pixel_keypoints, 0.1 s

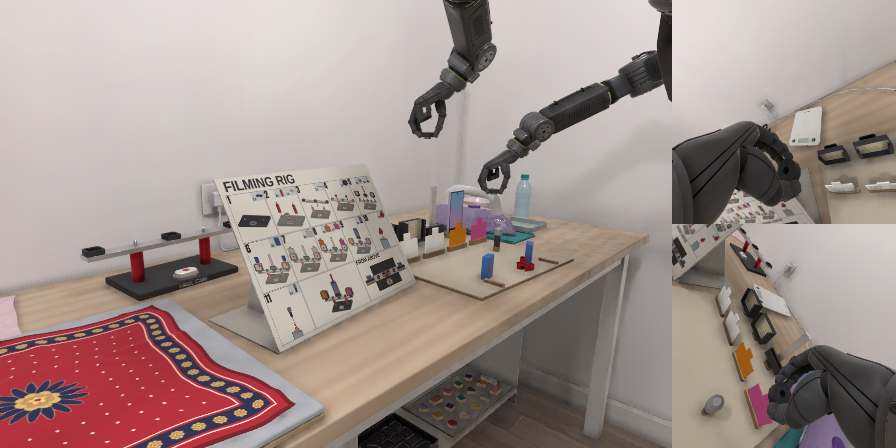R 451 -96 1273, 0 98 22, -95 -7 30, 22, tips 13 22 104, 20 56 105, 5 57 105, -8 35 47, -19 35 43. L 219 -218 1065, 0 97 22, 92 9 -37, 23, tips 12 -21 104, 19 -56 105, 6 -57 105, -8 -36 47, -19 -35 43. Base. Camera 356, 1 -98 -22

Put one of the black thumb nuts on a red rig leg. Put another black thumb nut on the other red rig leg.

R655382499657445503647445495t500507498i500497499m500497499r500500500l500500500 L593284501596362503584363498t500494499i499504499m500504500r500501501l501501501 B500500500
